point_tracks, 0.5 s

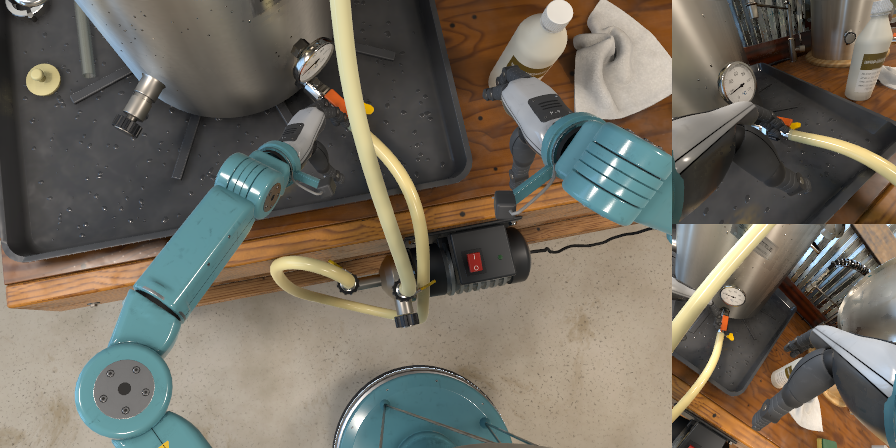R 205 -106 698, 0 18 98, -18 -97 18, 96, tips 15 -12 123, 21 106 124, 4 106 125. L 4 -120 904, 51 17 84, -1 98 -19, 77, tips 15 1 125, 24 -88 126, 7 -94 125. Camera 1783, 0 -18 -98
0: (538.3, 96.6, 0.580)
1: (515.7, 181.2, 0.688)
2: (493.1, 91.3, 0.708)
3: (0.015, -0.012, 0.123)
4: (0.021, 0.106, 0.124)
5: (0.004, 0.106, 0.125)
10: (294.2, 123.0, 0.803)
11: (337.2, 176.6, 0.895)
12: (337.9, 117.8, 0.913)
13: (0.015, 0.001, 0.125)
14: (0.024, -0.088, 0.126)
15: (0.007, -0.094, 0.125)

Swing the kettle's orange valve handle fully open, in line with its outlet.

0: (538.8, 96.2, 0.580)
1: (516.1, 180.9, 0.688)
2: (493.5, 91.0, 0.709)
10: (292.7, 124.4, 0.799)
11: (335.7, 184.5, 0.890)
12: (337.3, 113.4, 0.911)
13: (0.015, 0.010, 0.124)
14: (0.027, -0.113, 0.121)
15: (0.007, -0.104, 0.125)
